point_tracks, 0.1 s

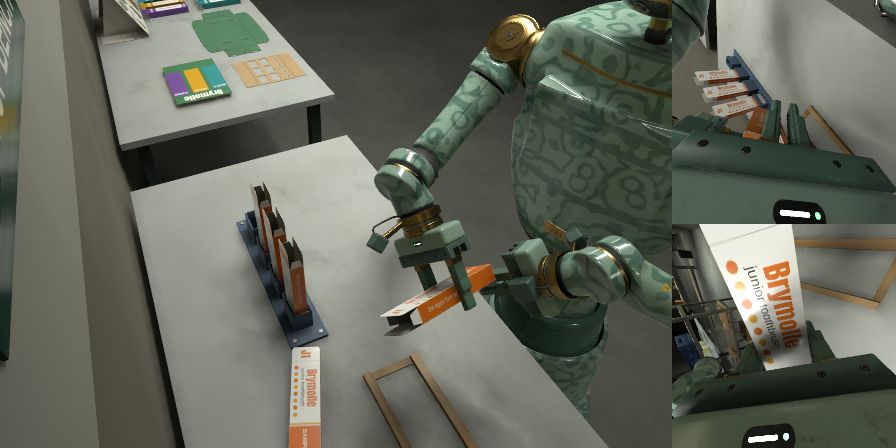R 182 122 772, 37 93 2, -54 20 82, 52. L 254 101 835, -54 19 82, 46 88 10, 11. Base. Camera 847, -2 -73 -68
0: (423.7, 229.9, 0.770)
1: (469.3, 299.8, 0.742)
2: (435.4, 302.9, 0.802)
10: (549.1, 275.5, 0.737)
11: (489.4, 290.9, 0.837)
12: (481.6, 275.0, 0.834)
base: (0.000, 0.000, 0.000)

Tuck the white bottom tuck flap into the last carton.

0: (423.7, 229.8, 0.770)
1: (468.5, 299.7, 0.744)
2: (436.3, 302.7, 0.800)
10: (549.0, 271.4, 0.739)
11: (490.4, 286.2, 0.841)
12: (480.8, 272.4, 0.834)
